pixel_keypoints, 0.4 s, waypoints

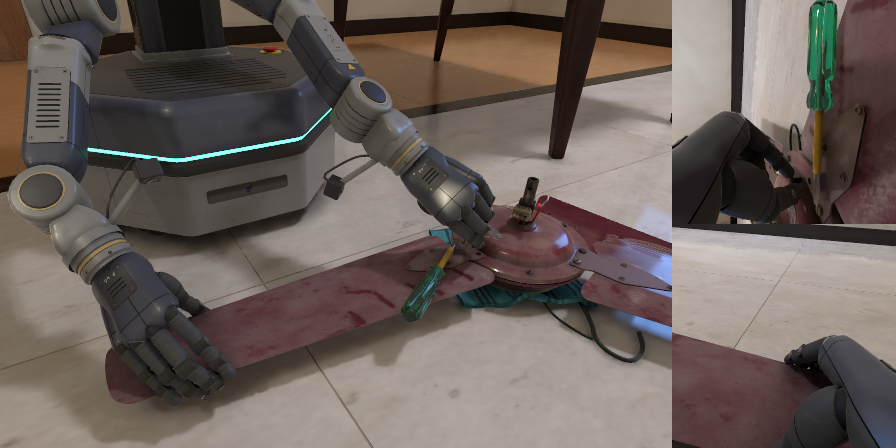R -143 136 498, 57 63 53, 40 35 -85, 96, tips 15 -16 122, 20 105 124, 4 102 125, -12 103 121, -28 111 98. L 193 18 607, 64 55 53, -32 -44 84, 0, tips 15 -36 125, 16 -57 126, 6 -44 69, -10 -41 61, -22 -40 56. Camera 422, 1 -86 -52

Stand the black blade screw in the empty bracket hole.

R291587502370637495383720505t501512504i499495502m501496500r500496501l500500501 L596450508635518511645531505t501495499i501505499m500500500r500500500l500500500
